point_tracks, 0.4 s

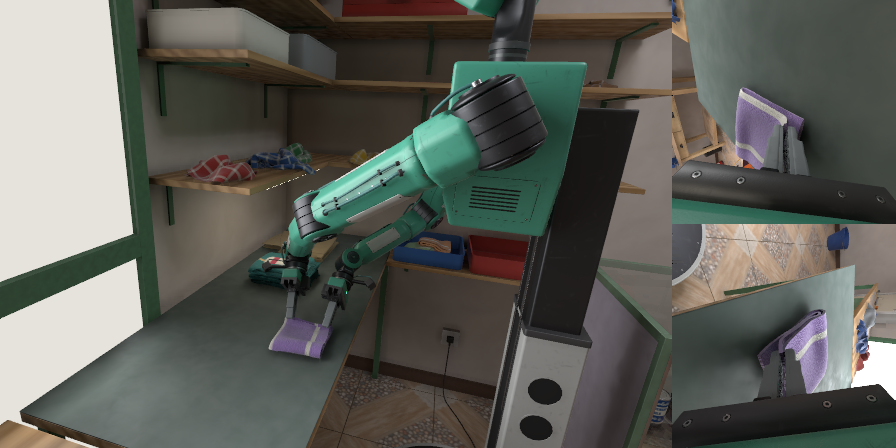R -25 279 1037, -31 78 -55, -13 -61 -78, 5. L -129 260 1062, -6 88 -48, 16 48 86, 4. Base. Camera 1387, 5 -96 -28
0: (339.0, 285.8, 1.103)
1: (326.7, 324.9, 1.047)
2: (325.3, 321.4, 1.027)
10: (294.3, 274.3, 1.119)
11: (290.8, 315.0, 1.072)
12: (288.6, 312.8, 1.052)
base: (0.000, 0.000, 0.000)

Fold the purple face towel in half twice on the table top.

0: (338.4, 284.8, 1.100)
1: (326.5, 325.1, 1.050)
2: (324.3, 319.4, 1.019)
10: (294.1, 273.7, 1.117)
11: (291.1, 315.2, 1.077)
12: (287.5, 311.5, 1.043)
